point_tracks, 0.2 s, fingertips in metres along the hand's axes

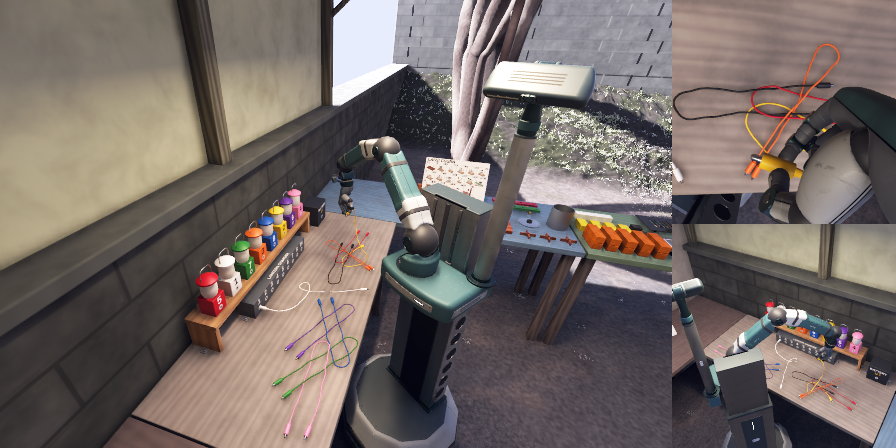R 69 -43 1505, 38 88 -28, -34 41 84, 2, tips 18 34 106, 18 57 108, 7 45 63. Base. Camera 1752, 2 -86 -51
0: (339.8, 192.0, 1.538)
1: (350.4, 212.8, 1.496)
2: (348.7, 214.8, 1.514)
3 thumb: (0.018, 0.034, 0.106)
4 index: (0.018, 0.057, 0.108)
5 middle: (0.007, 0.045, 0.063)
base: (0.000, 0.000, 0.000)

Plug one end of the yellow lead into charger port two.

0: (336.5, 196.1, 1.526)
1: (345.6, 218.0, 1.486)
2: (344.3, 219.6, 1.504)
3 thumb: (0.019, 0.039, 0.104)
4 index: (0.020, 0.052, 0.106)
base: (0.000, 0.000, 0.001)
